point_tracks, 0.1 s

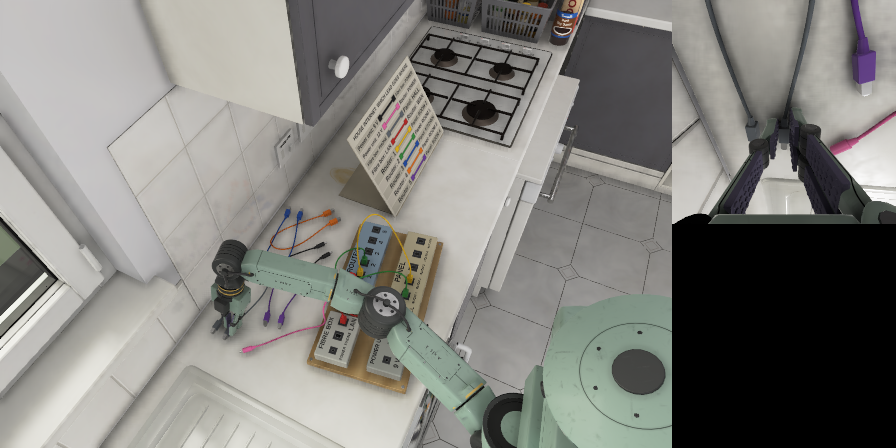R -271 259 1307, -13 73 67, 88 40 -27, 12. Base. Camera 1197, -6 -61 -79
0: (230.1, 293.4, 1.226)
1: (225.6, 319.9, 1.311)
2: (235.7, 325.5, 1.303)
base: (0.000, 0.000, 0.000)

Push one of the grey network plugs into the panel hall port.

0: (230.8, 289.4, 1.212)
1: (228.2, 315.9, 1.298)
2: (234.8, 319.2, 1.294)
